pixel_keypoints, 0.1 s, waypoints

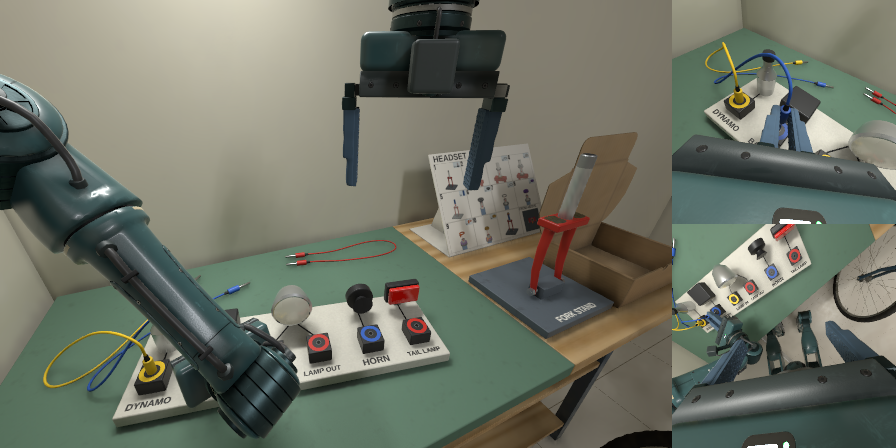R 77 -51 296, 0 89 45, 99 5 -9, 110. L -196 179 444, -59 10 80, 75 -30 59, 12. Base. Head 6 27. Camera 461, 0 -89 -45

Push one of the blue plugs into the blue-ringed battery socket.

L397712511379673500366684516 B500500500
